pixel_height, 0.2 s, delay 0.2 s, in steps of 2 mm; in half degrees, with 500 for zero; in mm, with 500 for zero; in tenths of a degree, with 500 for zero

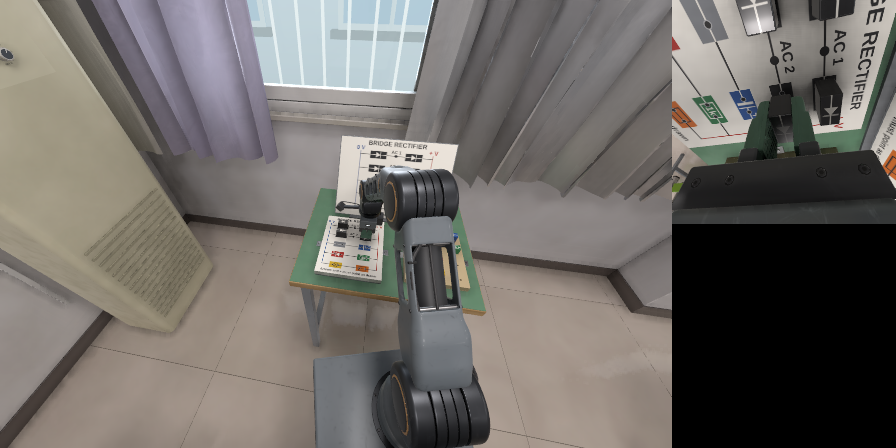R 109 651 567, 0 100 0, 17 0 99, 18. Base. Camera 1529, 0 73 68, 100 0 0

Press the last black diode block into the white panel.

R365233434500500500491 B500500500
